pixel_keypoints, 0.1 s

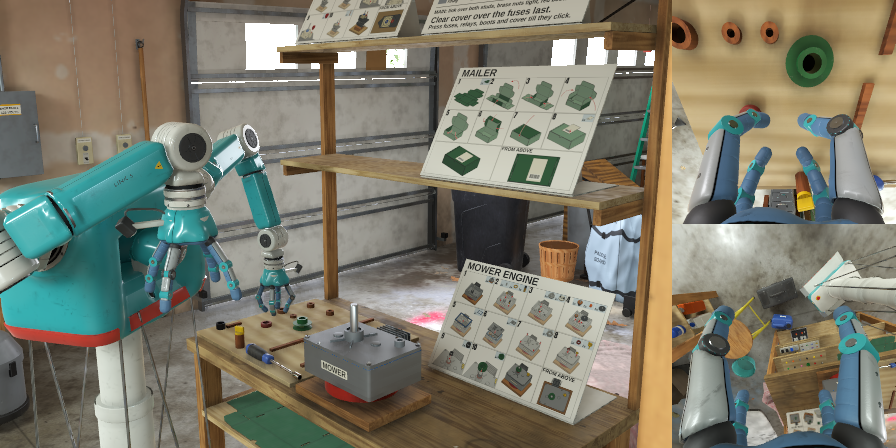R -215 97 1024, 2 98 22, 32 -21 92, 126, tips 0 -73 123, 72 0 123, 0 72 123, -72 0 123. L -179 250 2029, 2 98 21, 99 1 -11, 45, tips 0 29 123, 29 0 123, 0 -29 123, -29 0 123. Base. Camera 751, -2 -98 -21

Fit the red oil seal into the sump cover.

R350478500i500500500r500500500 L431569517445627518420626517i500500500m500500500r501500500 B500500500
